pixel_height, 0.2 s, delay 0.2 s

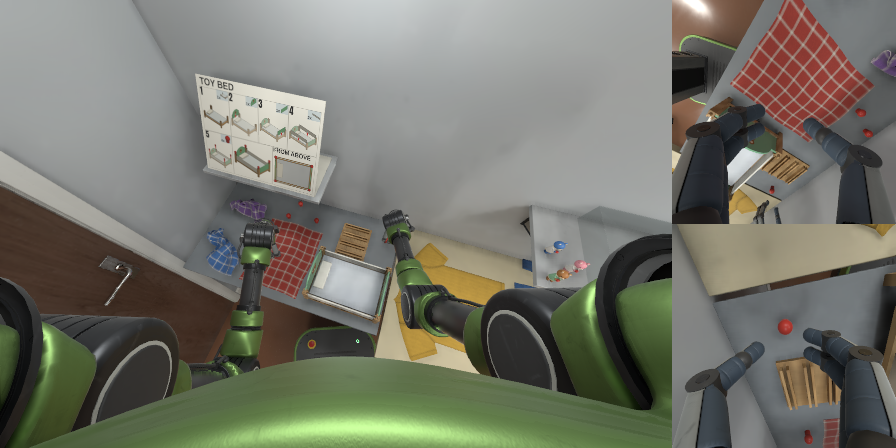R 239 979 475, 0 100 0, -41 0 -91, 42, tips 0 -30 145, 12 29 146, -12 29 147. L -232 832 352, 0 100 0, -27 0 96, 42, tips 0 30 145, 12 -29 147, -12 -29 147. Base. Camera 1066, 0 88 47, 100 0 0

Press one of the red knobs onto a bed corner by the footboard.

R388233078500500500501t500500500i500500500m500500500 L273246225500500500501t500500500i500500500m500500500
